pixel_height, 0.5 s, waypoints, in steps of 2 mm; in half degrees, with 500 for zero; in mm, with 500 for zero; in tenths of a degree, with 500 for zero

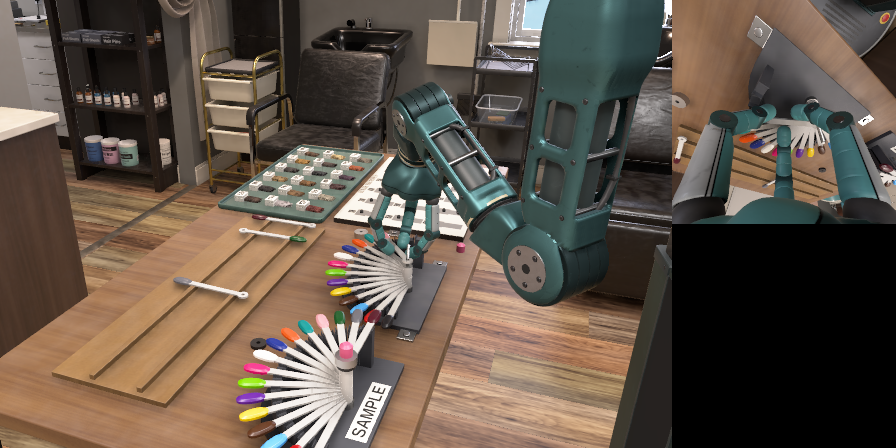R 104 437 873, -12 99 -1, -24 -4 -97, 22, tips 0 -20 152, 16 9 152, -17 10 151. Base. Camera 1401, 0 42 91, 100 0 0

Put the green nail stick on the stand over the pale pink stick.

R400239487500500500516t500492500i508504500m493504501 B500500500
